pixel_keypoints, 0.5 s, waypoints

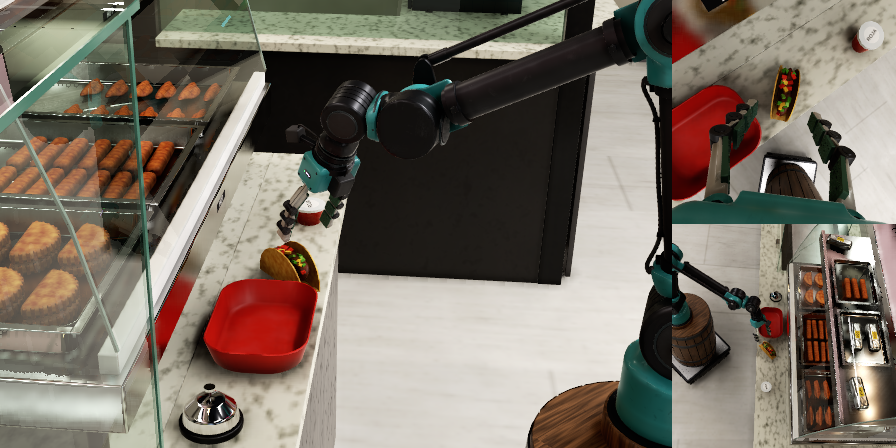R -49 1 1686, -28 66 70, 79 -26 56, 76. Camera 1686, 1 -90 -43

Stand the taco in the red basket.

R471457538
